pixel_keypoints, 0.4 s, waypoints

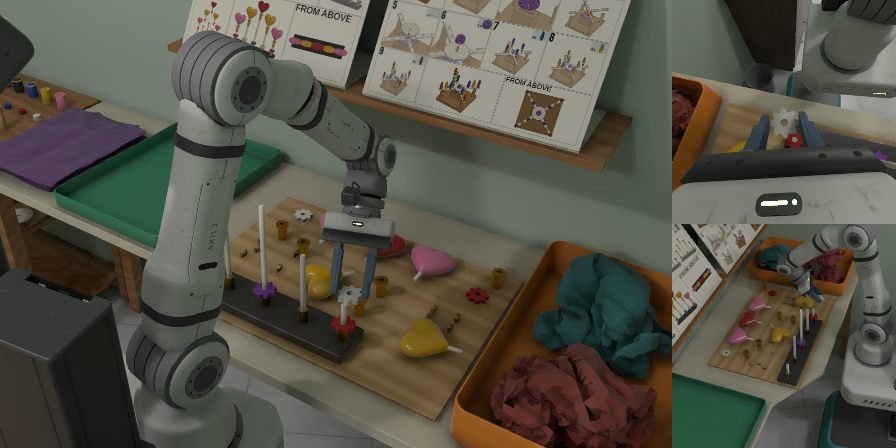R 23 107 1144, -15 99 -5, -97 -14 19, 41. Base. Camera 1685, 2 -82 -57

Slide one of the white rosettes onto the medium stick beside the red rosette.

R495427514485535515459521523
